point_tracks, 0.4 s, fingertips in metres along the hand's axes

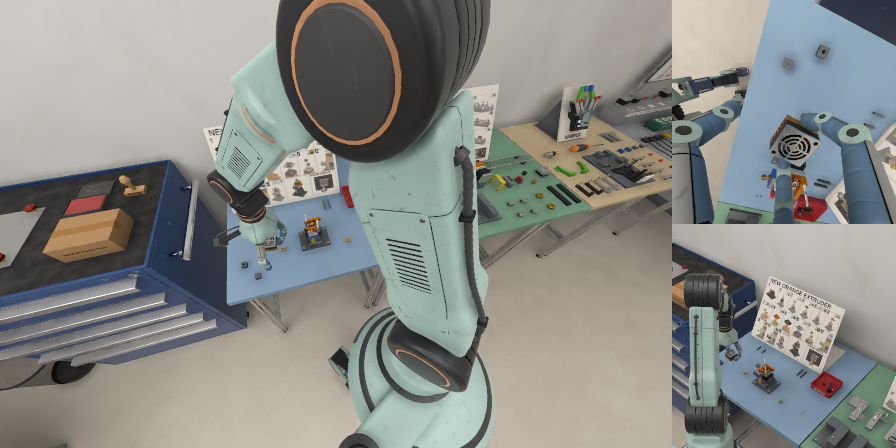R -186 62 622, -1 57 82, -12 -81 57, 63, tips 0 -60 147, 26 15 147, -25 14 147. Base. Camera 678, 0 -58 -82
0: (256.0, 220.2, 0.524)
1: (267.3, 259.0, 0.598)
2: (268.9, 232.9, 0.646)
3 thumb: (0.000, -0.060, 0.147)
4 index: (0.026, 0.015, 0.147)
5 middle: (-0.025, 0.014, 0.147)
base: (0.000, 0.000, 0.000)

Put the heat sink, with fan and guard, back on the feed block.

0: (282.2, 197.9, 0.532)
1: (291.4, 236.2, 0.612)
2: (289.2, 216.5, 0.650)
4 index: (0.015, 0.014, 0.145)
5 middle: (-0.015, 0.013, 0.144)
